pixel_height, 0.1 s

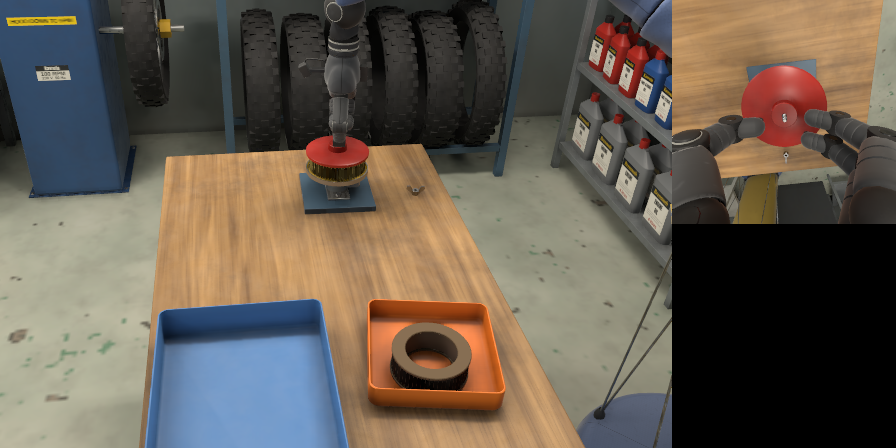R 26 661 1289, 0 100 0, 5 0 100, 44, tips 0 -34 159, 15 33 161, -15 32 160. Camera 805, 1 56 83, 100 -3 0

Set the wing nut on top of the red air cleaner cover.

R358127160500498500497t500502500i500498500m500498500
